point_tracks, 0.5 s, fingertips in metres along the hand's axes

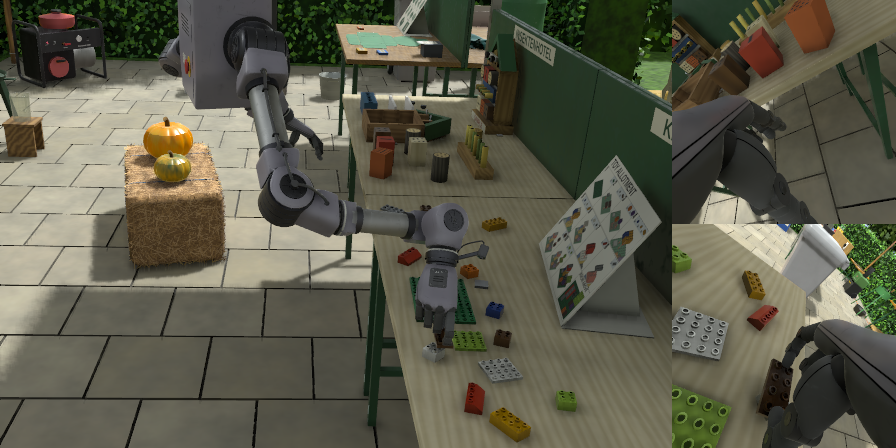R 205 219 1434, -6 92 39, -15 38 -91, 30, tips 15 16 110, 24 77 110, 5 44 63, -12 42 57, -28 40 51. L -111 -224 2456, -4 91 40, -95 9 -30, 96, tips 15 12 123, 26 -105 124, 5 -106 125, -16 -106 122, -40 -102 103. Base. Camera 819, 4 -91 -40
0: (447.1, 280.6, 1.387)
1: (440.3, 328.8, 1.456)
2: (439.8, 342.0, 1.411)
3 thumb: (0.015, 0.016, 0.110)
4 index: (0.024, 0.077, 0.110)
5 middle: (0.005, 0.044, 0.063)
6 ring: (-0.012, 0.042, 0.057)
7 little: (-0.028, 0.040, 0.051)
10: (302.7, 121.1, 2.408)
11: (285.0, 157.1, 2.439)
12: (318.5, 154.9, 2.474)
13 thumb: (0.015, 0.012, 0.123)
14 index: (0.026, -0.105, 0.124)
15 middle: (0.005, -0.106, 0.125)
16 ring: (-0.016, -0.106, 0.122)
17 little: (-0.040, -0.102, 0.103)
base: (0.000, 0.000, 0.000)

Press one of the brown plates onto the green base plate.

0: (447.4, 280.5, 1.387)
1: (440.4, 330.6, 1.450)
2: (440.1, 339.8, 1.418)
3 thumb: (0.017, 0.025, 0.108)
4 index: (0.023, 0.069, 0.107)
6 ring: (-0.011, 0.041, 0.057)
7 little: (-0.027, 0.040, 0.051)
10: (302.8, 121.0, 2.408)
11: (285.1, 156.9, 2.440)
12: (318.6, 154.8, 2.474)
base: (0.060, 0.114, 0.000)
